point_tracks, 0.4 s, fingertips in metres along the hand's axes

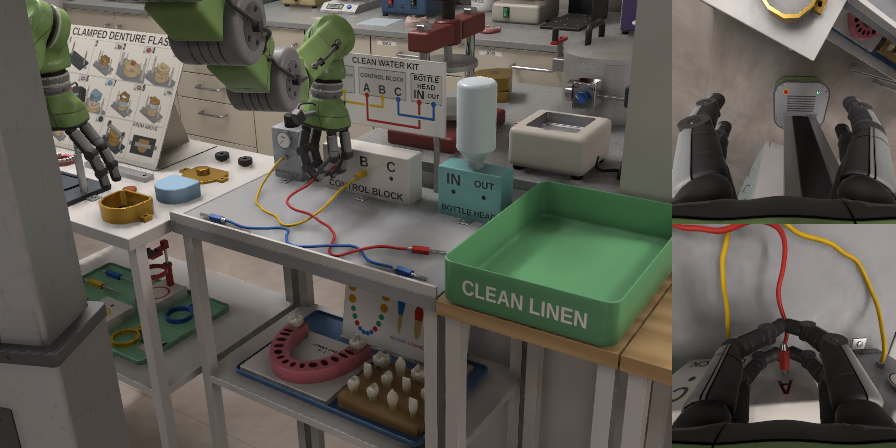R -25 -99 1576, -5 93 36, -79 -26 56, 0, tips 19 -3 145, 18 6 146, -18 10 146, -18 -11 145. L -450 -80 1387, 6 91 41, 97 4 -22, 126, tips 18 74 147, 18 -74 147, -18 -74 147, -18 74 147. Base. Camera 1459, -5 -91 -41
0: (324.8, 110.4, 1.534)
1: (326.0, 172.7, 1.571)
2: (317.8, 170.4, 1.582)
3 thumb: (0.019, -0.003, 0.145)
4 index: (0.018, 0.006, 0.146)
5 middle: (-0.018, 0.010, 0.146)
6 ring: (-0.018, -0.011, 0.145)
10: (55.4, 107.3, 1.338)
11: (108.5, 177.1, 1.370)
12: (30.9, 174.6, 1.403)
13 thumb: (0.018, 0.074, 0.147)
14 index: (0.018, -0.074, 0.147)
15 middle: (-0.018, -0.074, 0.147)
16 ring: (-0.018, 0.074, 0.147)
base: (0.000, 0.000, 0.000)

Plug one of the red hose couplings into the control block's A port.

0: (329.0, 104.3, 1.539)
1: (331.3, 166.1, 1.579)
2: (323.2, 163.9, 1.590)
3 thumb: (0.018, 0.039, 0.107)
4 index: (0.018, -0.048, 0.086)
5 middle: (-0.018, -0.044, 0.088)
6 ring: (-0.018, 0.043, 0.090)
10: (57.0, 107.3, 1.340)
11: (109.8, 177.1, 1.373)
12: (32.2, 174.5, 1.405)
